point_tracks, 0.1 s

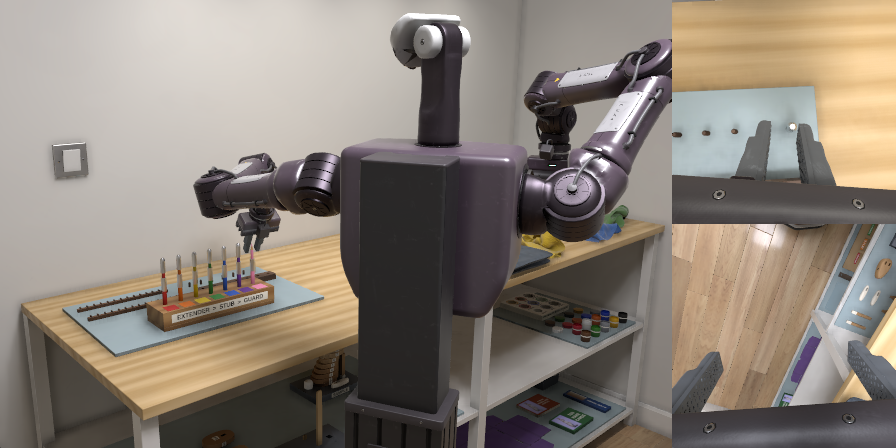R 485 -31 1541, 0 97 24, -92 -10 38, 110. L -239 65 1923, -27 73 63, 85 -13 51, 22. Base. Camera 621, 0 -97 -24
0: (552.6, 156.7, 1.512)
1: (578.6, 211.8, 1.516)
2: (519.1, 206.7, 1.566)
10: (259.2, 215.0, 1.847)
11: (257.6, 245.0, 1.934)
12: (243.9, 247.1, 1.912)
base: (0.000, 0.000, 0.000)

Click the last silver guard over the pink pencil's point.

0: (552.7, 156.8, 1.512)
1: (578.7, 211.9, 1.516)
2: (519.2, 206.8, 1.565)
10: (261.1, 220.6, 1.867)
11: (259.3, 249.7, 1.954)
12: (245.8, 251.8, 1.933)
